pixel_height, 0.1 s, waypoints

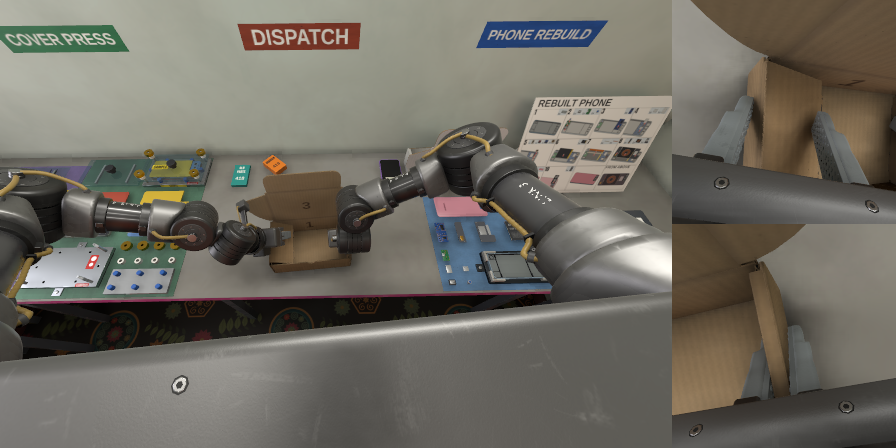R 30 710 364, -4 88 46, 100 0 9, 9. L -169 667 345, 24 83 51, 97 -25 -5, 52. Base. Head -6 60. Camera 732, 0 87 50, 100 0 0

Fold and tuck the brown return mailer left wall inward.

R345236013504500499499 L277238039497486525479 B500500499 E503500
